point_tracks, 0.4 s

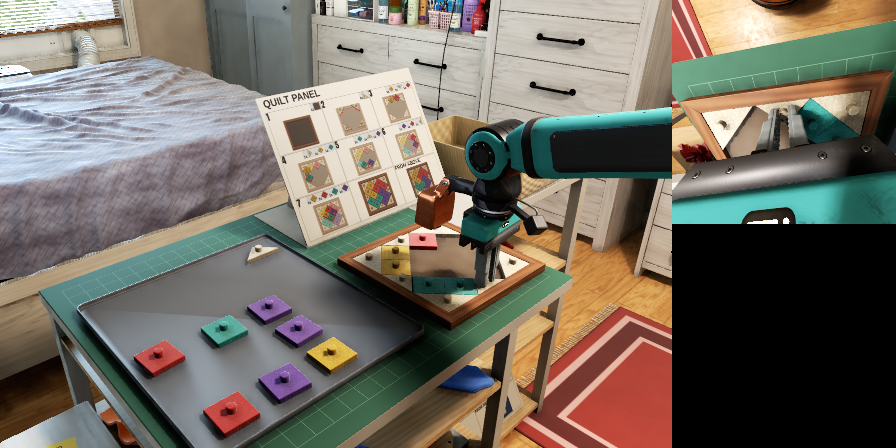R 251 88 979, 1 89 46, -70 33 -63, 13. Camera 1411, -1 -89 -45
0: (492.0, 211.0, 0.924)
1: (489.3, 271.3, 0.989)
2: (478.9, 278.9, 0.968)

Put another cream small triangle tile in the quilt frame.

0: (492.4, 211.5, 0.925)
1: (488.9, 272.3, 0.989)
2: (479.4, 279.1, 0.970)
